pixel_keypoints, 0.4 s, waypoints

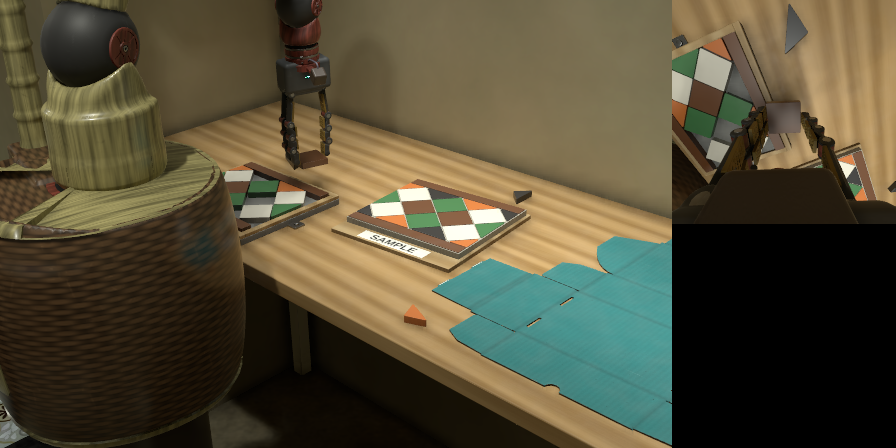R -53 -146 1754, 5 90 44, 91 -23 36, 54. Base. Camera 709, -5 -90 -43

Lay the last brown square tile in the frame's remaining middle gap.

R434315468421410474456403465 B500500500
